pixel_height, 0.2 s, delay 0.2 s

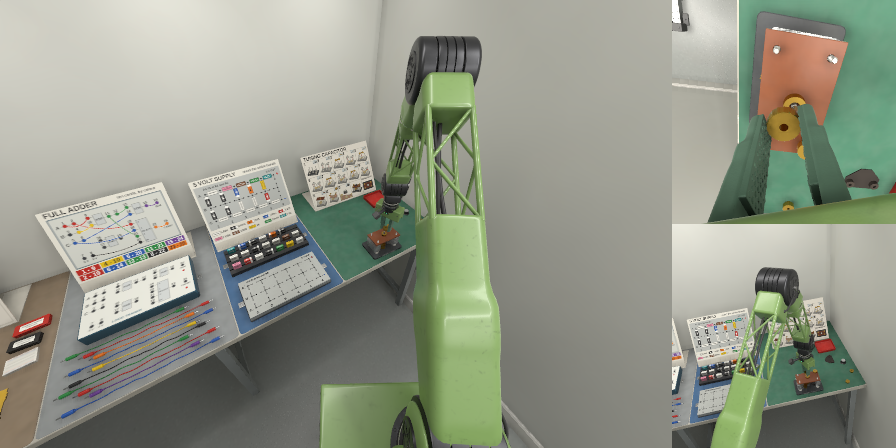R 223 787 794, 0 100 1, -79 0 61, 25. Base. Head -1 44. Camera 920, 0 69 73, 100 0 0

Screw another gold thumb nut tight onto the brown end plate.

R378236117500464500492 B500500500 E499500
